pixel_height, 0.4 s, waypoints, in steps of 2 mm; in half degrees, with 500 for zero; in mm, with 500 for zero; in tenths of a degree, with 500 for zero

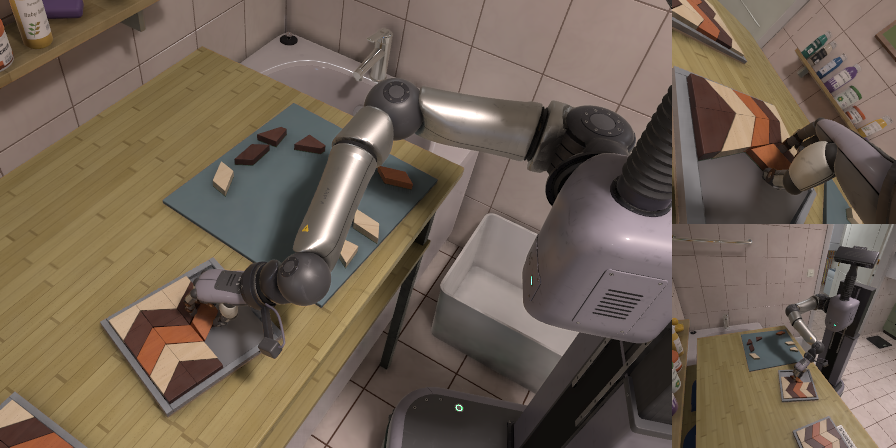R -131 790 505, -28 96 9, -92 -29 24, 15, tips 12 20 104, 12 57 105, 6 38 53, -9 36 47. Base. Camera 1618, 6 75 66, 100 -8 0

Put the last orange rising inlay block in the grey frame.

R203312418499500501508t500493500i500508500m500500501r500500501 B500500500
